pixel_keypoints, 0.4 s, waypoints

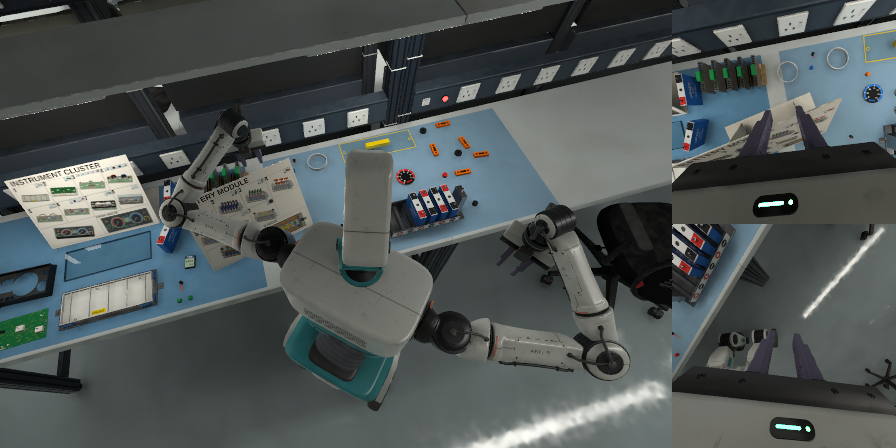R 485 118 994, 3 48 88, 73 59 -35, 33. L -287 -217 1210, -3 22 98, 97 -23 8, 44. Base. Camera 2004, -3 -48 -87

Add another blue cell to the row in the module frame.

R688535500 L360375493383392495361399494 B500500500
